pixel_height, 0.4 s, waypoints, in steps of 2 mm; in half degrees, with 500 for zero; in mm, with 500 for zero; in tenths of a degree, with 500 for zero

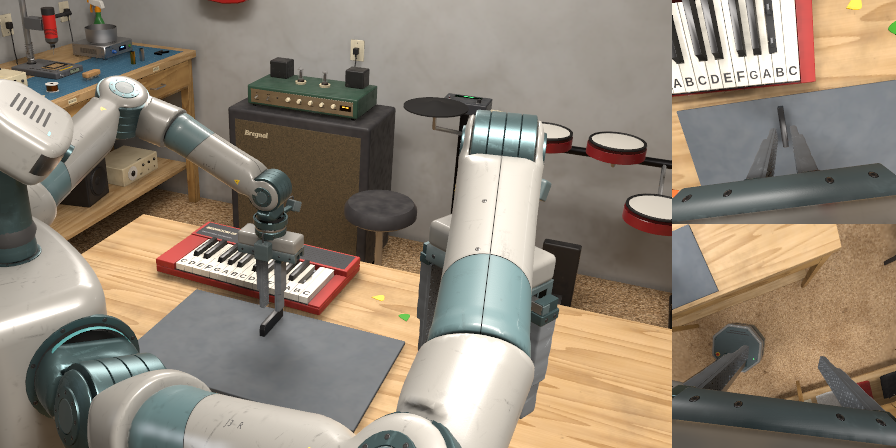R 163 504 672, 0 100 0, 63 0 -78, 128. L -117 848 1356, 0 100 0, 93 0 -38, 24. Base. Camera 1776, 1 44 90, 100 -2 0

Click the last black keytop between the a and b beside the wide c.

R472370636500500500500 L270313449500500500500 B500500500
